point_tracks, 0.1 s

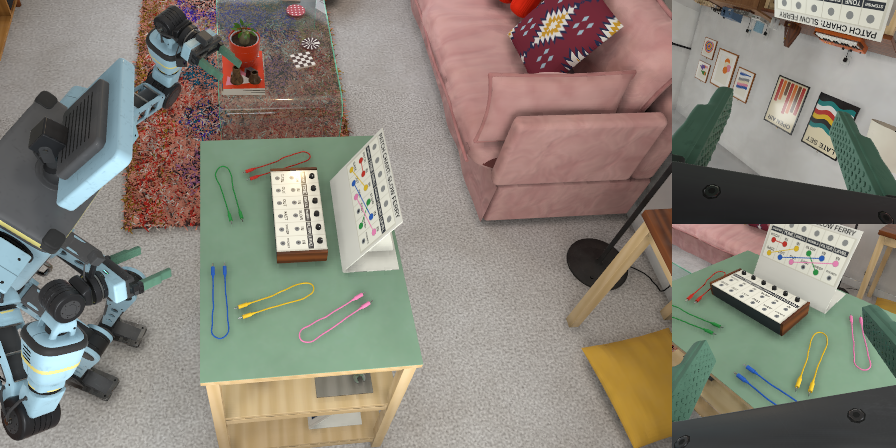R -419 87 1430, 68 -34 65, 73 38 -56, 110. L -299 -430 1753, 77 63 -5, 51 -58 64, 73. Base. Camera 2350, 8 -59 -81
0: (100.4, 282.8, 1.352)
1: (133.3, 250.0, 1.467)
2: (166.1, 273.8, 1.394)
10: (193.9, 40.8, 1.758)
11: (237.2, 60.8, 1.782)
12: (216.3, 74.9, 1.723)
base: (0.000, 0.000, 0.000)

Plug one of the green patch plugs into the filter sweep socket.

0: (100.4, 282.9, 1.352)
1: (133.3, 250.0, 1.467)
2: (166.1, 273.9, 1.394)
10: (202.7, 48.8, 1.770)
11: (239.8, 74.0, 1.781)
12: (226.9, 82.1, 1.748)
